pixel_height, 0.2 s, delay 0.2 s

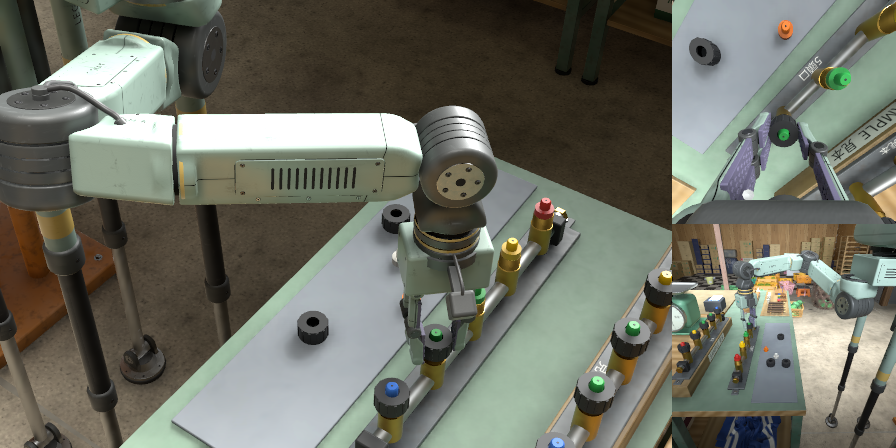R 104 819 687, 0 100 0, 99 0 14, 33. Camera 916, 0 69 72, 100 0 0

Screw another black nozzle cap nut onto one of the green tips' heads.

R434335095501586500511
